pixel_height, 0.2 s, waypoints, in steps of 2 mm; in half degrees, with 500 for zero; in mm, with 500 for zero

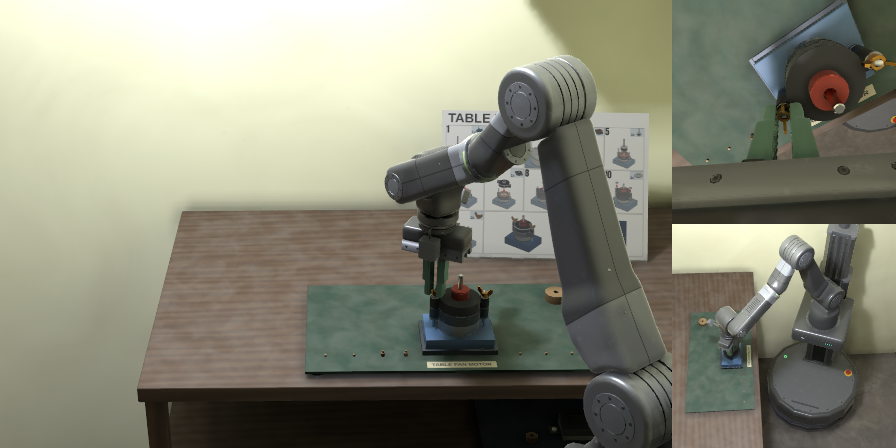R 167 994 1676, 0 100 0, 89 0 -45, 11. Camera 1965, 0 46 89, 100 0 0

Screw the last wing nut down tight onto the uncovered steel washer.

R434288485500546500489
